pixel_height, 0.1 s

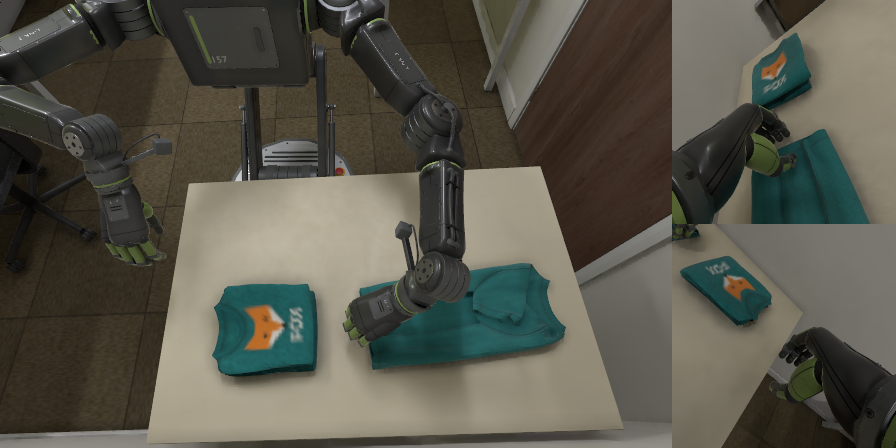R -378 665 289, 1 100 0, 18 0 -98, 40, tips 15 19 125, 21 74 125, 4 74 126, -13 75 122, -28 76 109. L 33 749 159, 1 100 0, 96 -1 29, 28, tips 15 -26 124, 21 -68 125, 4 -69 126, -12 -69 122, -28 -71 110. Base. Camera 780, -4 90 44, 100 4 0

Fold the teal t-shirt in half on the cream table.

R157241115500500500501t500500500i500500500m500499500r500500500l500499500 L368316026500501500501t500500500i500500500m500501500r500499500l500500500 B500500500
